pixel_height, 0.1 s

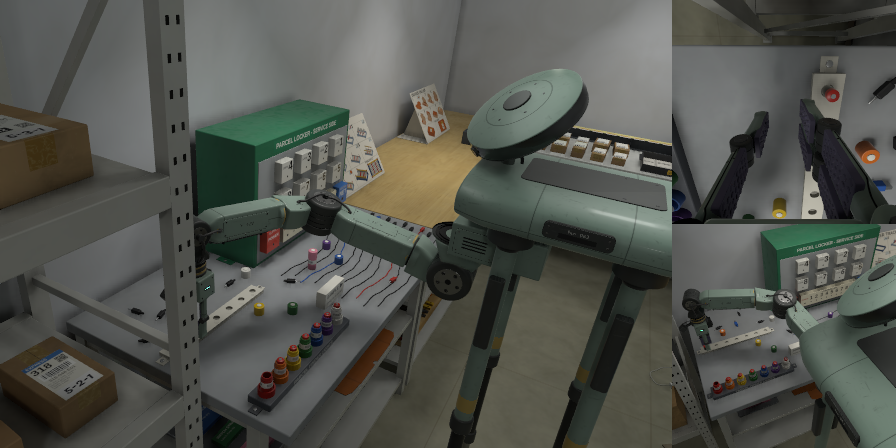R -264 760 982, 1 100 0, -88 1 48, 31. Base. Camera 857, 3 43 90, 100 -8 0

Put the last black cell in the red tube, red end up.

R177326084500500501500 B500500500
